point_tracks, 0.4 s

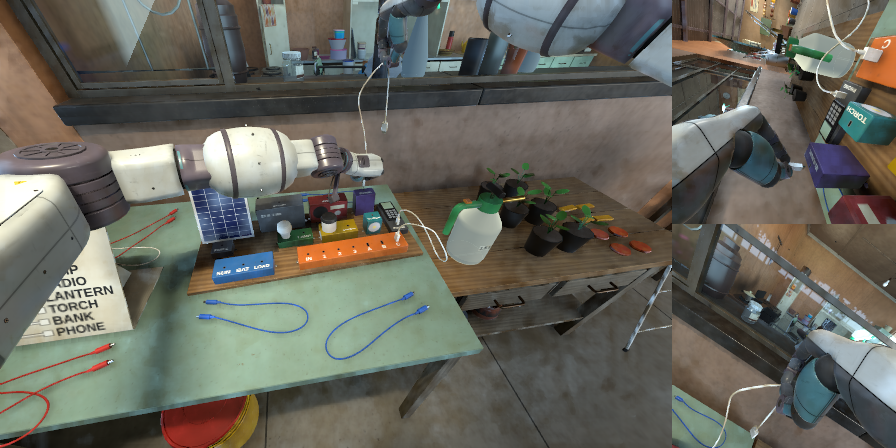R 128 -408 622, -5 53 85, -21 -84 51, 0, tips 24 49 134, 28 65 136, 9 56 79. L 94 -155 808, 3 5 100, -97 23 2, 0, tips 21 -48 154, 25 -68 155, 9 -54 83. Base. Camera 575, 0 -75 -66
0: (398.0, 1.5, 0.521)
1: (386.3, 64.6, 0.617)
2: (383.9, 60.6, 0.627)
3: (0.024, 0.049, 0.134)
4: (0.028, 0.065, 0.136)
5: (0.009, 0.056, 0.079)
10: (367.1, 165.8, 0.688)
11: (360.4, 176.7, 0.808)
12: (366.3, 175.3, 0.808)
13: (0.021, -0.048, 0.154)
14: (0.025, -0.068, 0.155)
15: (0.009, -0.054, 0.083)
base: (0.000, 0.000, 0.000)

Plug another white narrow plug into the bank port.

0: (398.0, 1.3, 0.520)
1: (386.3, 64.5, 0.617)
2: (383.9, 60.4, 0.627)
3: (0.025, 0.054, 0.131)
4: (0.029, 0.060, 0.133)
5: (0.009, 0.055, 0.080)
10: (369.0, 165.4, 0.690)
11: (360.6, 178.3, 0.809)
12: (366.4, 176.6, 0.809)
13: (0.022, -0.052, 0.152)
14: (0.026, -0.063, 0.154)
15: (0.009, -0.055, 0.082)
